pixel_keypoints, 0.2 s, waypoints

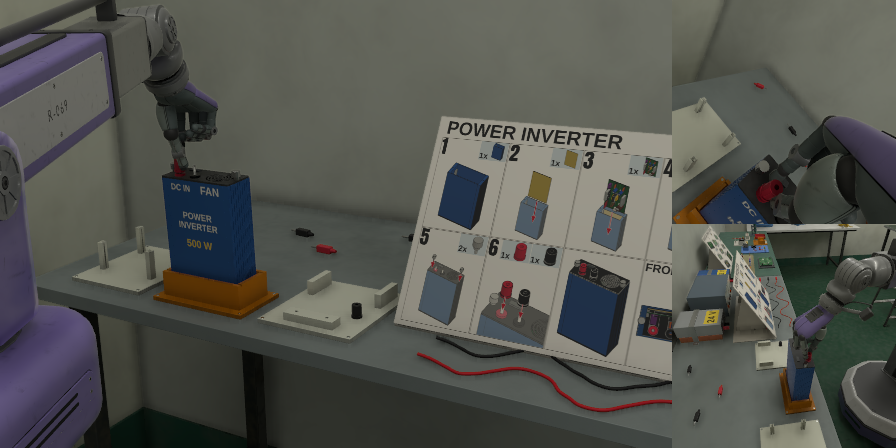R -234 -100 1406, 2 96 30, 28 -29 92, 0, tips 9 38 123, 23 58 122, 7 36 81, -8 31 74, -18 32 65. Base. Camera 535, -2 -96 -29

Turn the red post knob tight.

R341284500343403498349398501t510514494i497492497m500499500r500500500l500500499 B500500500
